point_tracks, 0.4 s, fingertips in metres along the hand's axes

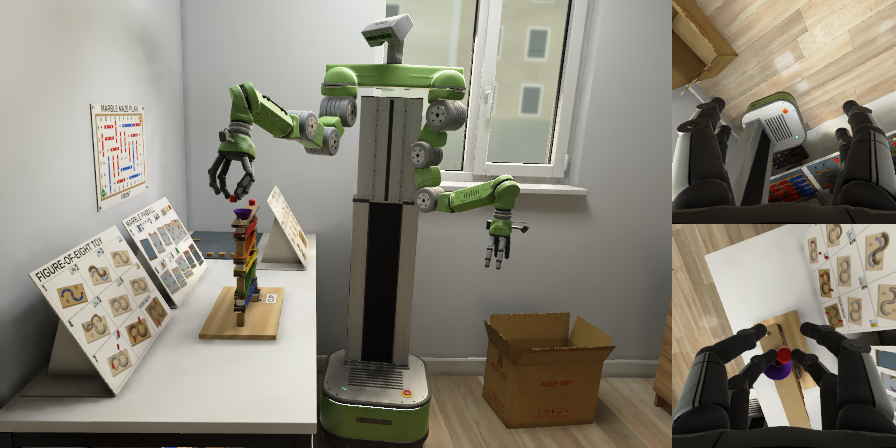R -271 -83 1271, -12 98 -14, -97 -8 24, 36, tips 18 -26 146, 18 26 147, -18 16 149, -18 -15 149. L 568 125 1735, -4 97 22, -49 18 -85, 126, tips 18 74 147, 18 -74 147, -18 -74 147, -18 74 147. Base. Camera 1350, 4 -97 -22
0: (236.6, 146.0, 1.288)
1: (239.8, 191.5, 1.264)
2: (219.8, 190.0, 1.278)
3 thumb: (0.018, -0.026, 0.146)
4 index: (0.018, 0.026, 0.147)
5 middle: (-0.018, 0.016, 0.149)
6 ring: (-0.018, -0.015, 0.149)
10: (500.2, 225.3, 1.709)
11: (491.9, 263.6, 1.673)
12: (500.7, 253.8, 1.798)
13 thumb: (0.018, 0.074, 0.147)
14 index: (0.018, -0.074, 0.147)
15 middle: (-0.018, -0.074, 0.147)
16 ring: (-0.018, 0.074, 0.147)
base: (0.000, 0.000, 0.000)

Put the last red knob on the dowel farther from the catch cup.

0: (244.2, 157.7, 1.266)
1: (247.2, 204.0, 1.241)
2: (226.6, 202.3, 1.254)
5 middle: (-0.018, 0.004, 0.145)
6 ring: (-0.018, -0.003, 0.145)
10: (500.2, 225.4, 1.709)
11: (491.9, 263.6, 1.673)
12: (500.7, 253.8, 1.798)
